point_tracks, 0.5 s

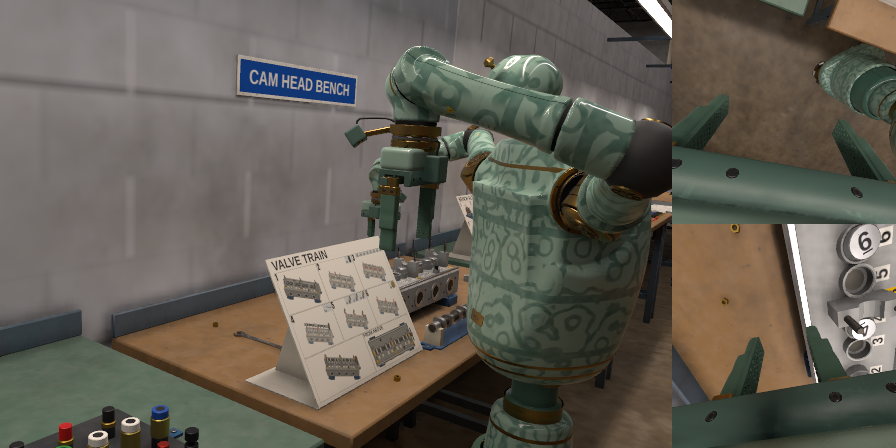R 129 55 1823, -5 98 17, 81 14 -57, 46. L 99 16 840, -6 98 16, 51 -11 85, 110. Base. Camera 534, 6 -99 -16
0: (380.6, 201.7, 1.803)
1: (368.8, 239.5, 1.841)
2: (387.3, 242.9, 1.804)
10: (412.9, 147.6, 0.820)
11: (424.2, 229.0, 0.895)
12: (385.2, 240.9, 0.784)
base: (0.000, 0.000, 0.000)

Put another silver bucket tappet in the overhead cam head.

0: (344.3, 212.2, 1.714)
1: (331.9, 251.4, 1.754)
2: (351.7, 255.6, 1.714)
10: (413.0, 147.9, 0.820)
11: (424.2, 229.1, 0.895)
12: (385.3, 241.2, 0.784)
